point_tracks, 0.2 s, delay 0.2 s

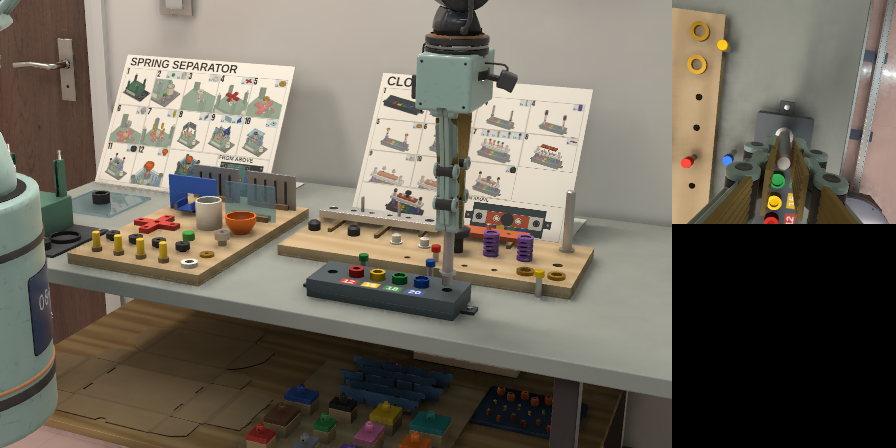R 169 -15 1462, 0 95 30, -41 28 -87, 15. Base. Camera 579, 0 -95 -30
0: (452.5, 133.3, 1.426)
1: (452.8, 209.8, 1.478)
2: (445.6, 216.1, 1.447)
base: (0.000, 0.000, 0.000)

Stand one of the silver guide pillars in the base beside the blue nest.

0: (452.4, 138.3, 1.428)
1: (452.0, 215.1, 1.477)
2: (446.3, 220.2, 1.453)
